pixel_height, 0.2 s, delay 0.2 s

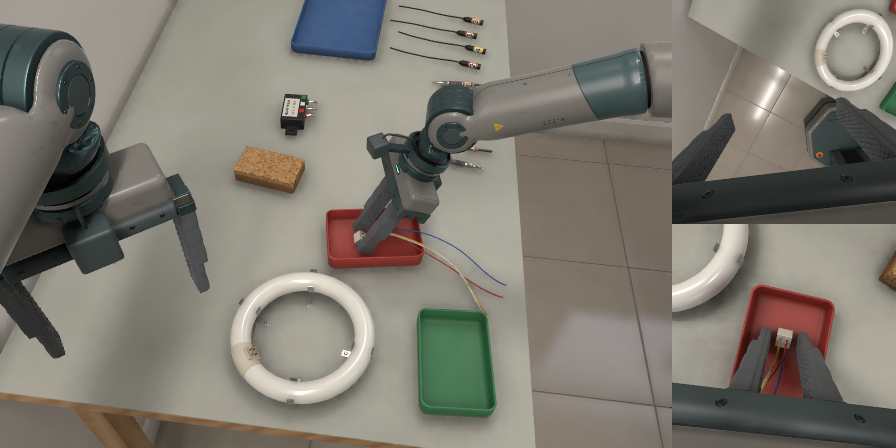R 53 795 599, -41 91 -6, -13 0 99, 33. L -188 504 295, 0 100 0, 87 0 50, 128. Camera 818, 1 79 62, 100 -1 0

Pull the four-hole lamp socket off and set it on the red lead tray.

R365216070 L127306314500500500500
